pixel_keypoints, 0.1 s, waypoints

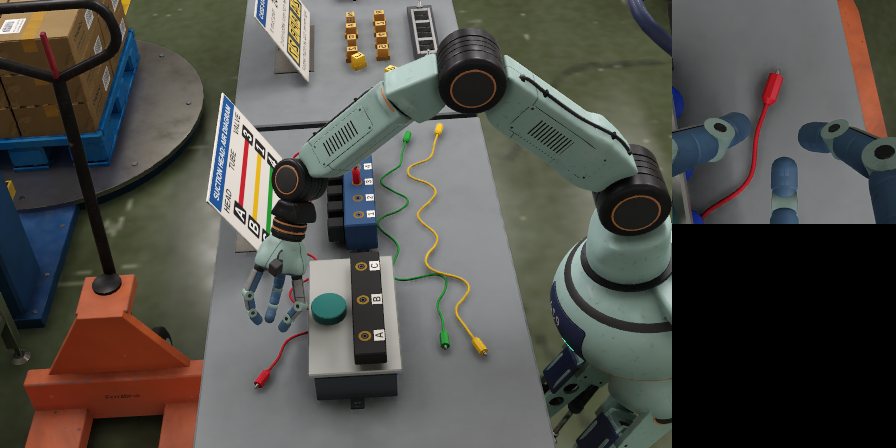R -118 164 1591, -22 95 20, -80 -30 52, 29, tips 0 -33 147, 16 10 147, -13 8 147. Base. Camera 1266, -7 -75 -66

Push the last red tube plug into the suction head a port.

R437578498435683497411666498t500500500i500500500m501500500 B499500500
